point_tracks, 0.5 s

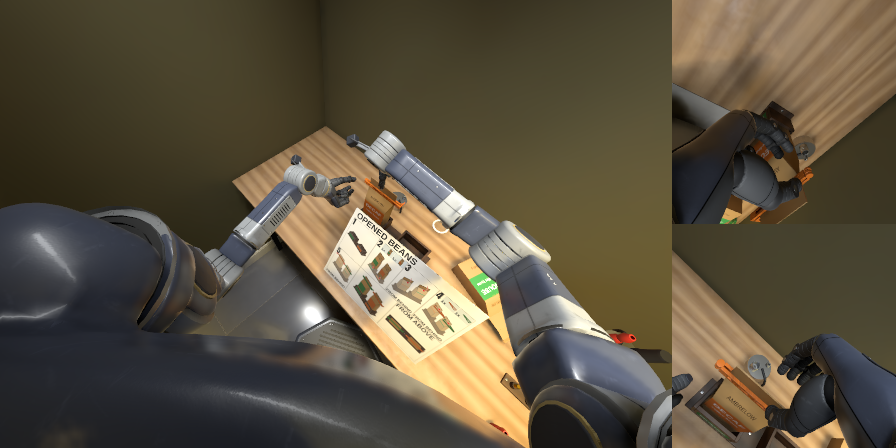R 162 -139 712, 0 49 87, 60 -70 39, 40, tips 15 19 124, 21 74 126, 4 75 125, -12 75 122, -27 77 109. L 50 -134 768, 83 -35 44, 19 -56 -81, 31, tips 15 -24 125, 24 -70 126, 6 -70 125, -10 -40 66, -22 -39 59. Base. Head 17 61. Camera 1621, 0 -49 -87
0: (394.5, 149.8, 0.607)
1: (381.0, 185.2, 0.700)
2: (390.7, 173.3, 0.723)
3: (0.015, 0.019, 0.124)
4: (0.021, 0.074, 0.126)
5: (0.004, 0.075, 0.125)
6: (-0.012, 0.075, 0.122)
7: (-0.027, 0.077, 0.109)
10: (319.6, 194.3, 0.716)
11: (351.5, 178.6, 0.748)
12: (347.9, 189.1, 0.789)
13: (0.015, -0.024, 0.125)
14: (0.024, -0.070, 0.126)
15: (0.006, -0.070, 0.125)
16: (-0.010, -0.040, 0.066)
17: (-0.022, -0.039, 0.059)
base: (0.000, 0.000, 0.000)
head: (0.305, 1.056)

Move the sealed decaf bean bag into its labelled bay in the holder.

0: (393.3, 153.6, 0.619)
1: (380.2, 187.7, 0.712)
2: (389.6, 175.9, 0.736)
3: (0.014, 0.019, 0.124)
4: (0.021, 0.075, 0.126)
10: (319.6, 194.3, 0.716)
11: (351.6, 178.6, 0.747)
12: (347.8, 189.2, 0.789)
13: (0.015, -0.023, 0.125)
15: (0.006, -0.071, 0.126)
17: (-0.021, -0.039, 0.059)
